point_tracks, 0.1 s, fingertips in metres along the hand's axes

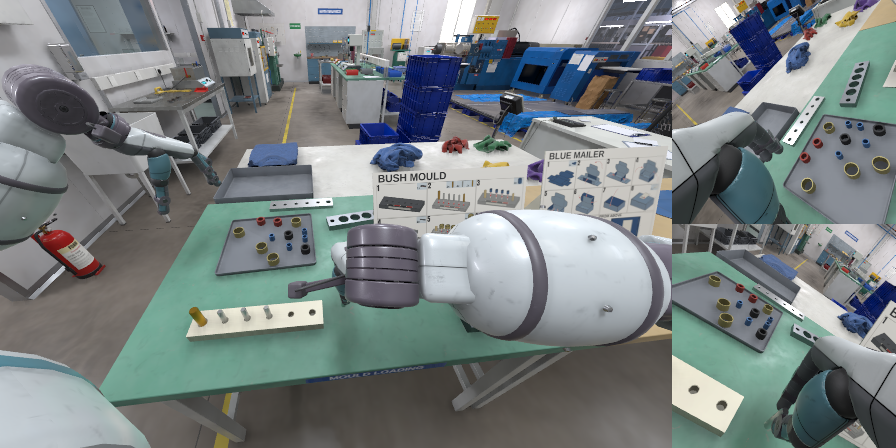R 19 145 484, -1 77 64, -8 -64 77, 0, tips 21 44 153, 24 71 155, 9 54 81. L -360 -78 555, 0 77 64, -43 57 -69, 119, tips 21 14 152, 30 -130 154, 6 -130 154. Base. Head 26 39. Camera 1374, 0 -77 -64
0: (345.9, 252.0, 0.407)
1: (344.4, 294.2, 0.476)
2: (343.3, 286.2, 0.492)
3 thumb: (0.021, 0.044, 0.153)
4 index: (0.024, 0.071, 0.155)
5 middle: (0.009, 0.054, 0.081)
10: (166.5, 143.3, 0.479)
11: (162.7, 206.2, 0.507)
12: (212.6, 179.3, 0.604)
13 thumb: (0.021, 0.014, 0.152)
14 index: (0.030, -0.130, 0.154)
15 middle: (0.006, -0.130, 0.154)
base: (0.000, 0.000, 0.000)
head: (0.447, 0.689)

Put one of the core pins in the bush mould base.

0: (376.5, 249.1, 0.409)
1: (370.7, 291.8, 0.477)
2: (368.8, 283.8, 0.493)
3 thumb: (0.022, 0.055, 0.150)
4 index: (0.026, 0.059, 0.151)
5 middle: (0.009, 0.055, 0.079)
10: (166.5, 143.2, 0.479)
11: (162.6, 206.1, 0.507)
12: (212.5, 179.2, 0.604)
